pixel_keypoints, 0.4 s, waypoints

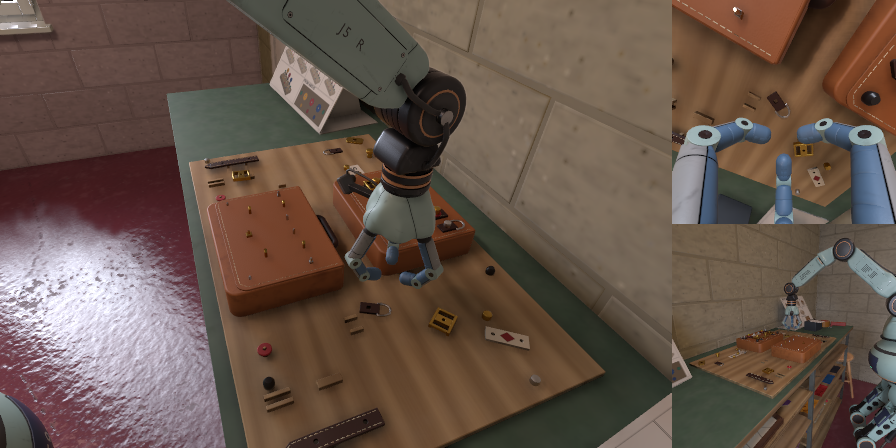R 78 72 568, -3 80 60, 94 -18 30, 32, tips 0 -24 132, 21 12 133, -21 12 132. Base. Camera 503, 3 -78 -63

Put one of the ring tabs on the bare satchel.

R547490526520583545558588512t500500501i501500500m500500500
